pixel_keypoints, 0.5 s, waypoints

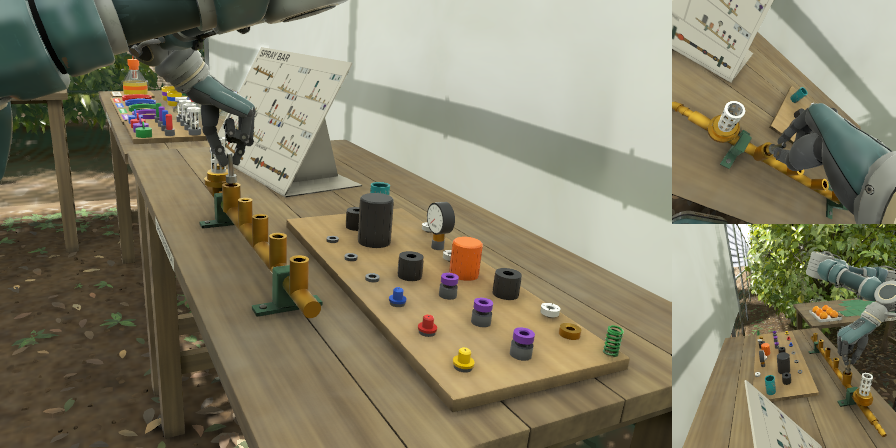R -172 -109 967, -1 94 35, 91 -13 39, 0, tips 15 36 125, 16 56 126, 7 44 67, -10 42 59, -22 41 54. Base. Camera 369, 4 -94 -34

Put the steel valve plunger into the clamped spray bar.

R390301505388412505400411505t501506498i501495499m500500500r500500500l500500500
